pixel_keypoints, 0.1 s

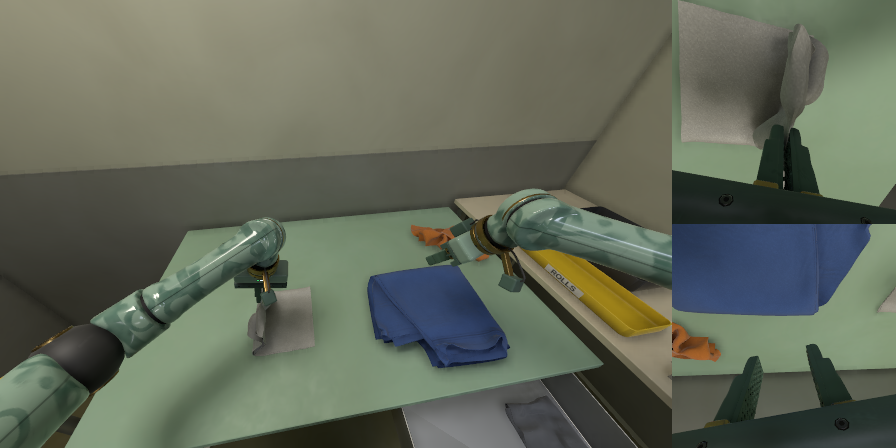R 242 73 520, -26 38 89, -87 31 -39, 44. L -186 184 564, -21 75 63, -97 -6 -25, 4. Base. Head -8 38. Camera 1406, 0 -79 -62

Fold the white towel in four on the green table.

R646521500 L437564517428607510440608514 B500500500
